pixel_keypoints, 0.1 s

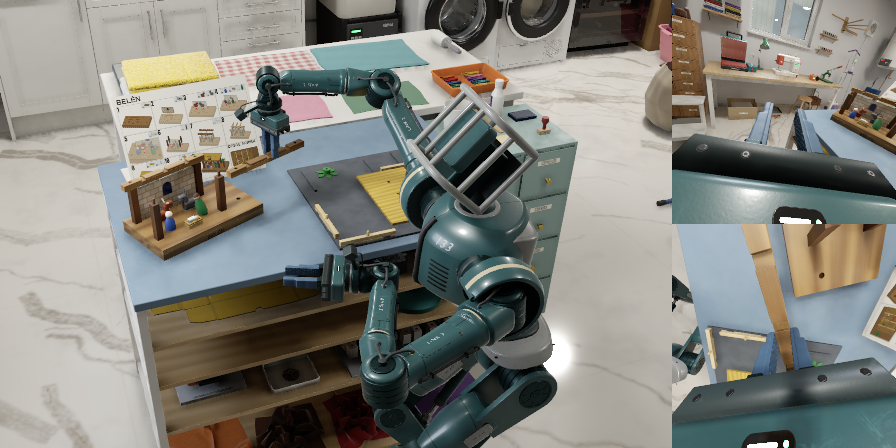R -177 -199 2133, 0 83 56, -70 -40 59, 19. L -101 113 1709, -100 -4 4, 5 -54 84, 30. Base. Camera 1225, 0 -83 -55

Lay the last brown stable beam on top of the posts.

R433331500438392502432389497 L507579500 B559509499
